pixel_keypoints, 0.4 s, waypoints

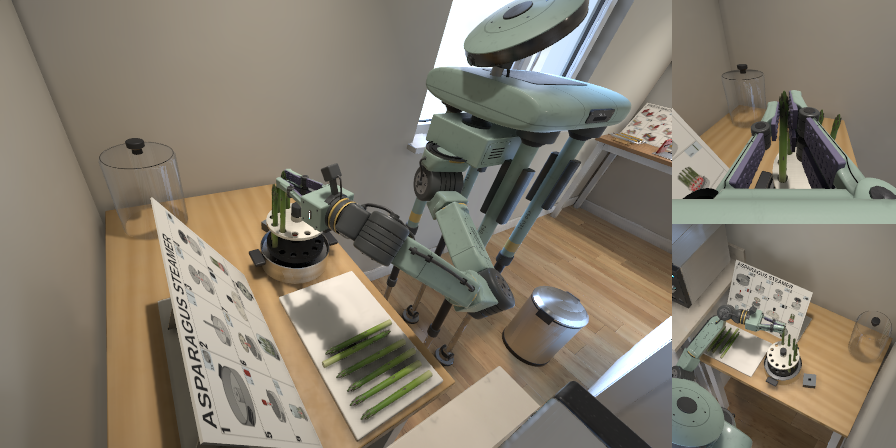R -100 -84 624, -70 -44 56, 71 -36 61, 10. Base. Camera 1423, 12 -80 -59

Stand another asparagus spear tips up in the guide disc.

R487506553446472551455466544 B500500500
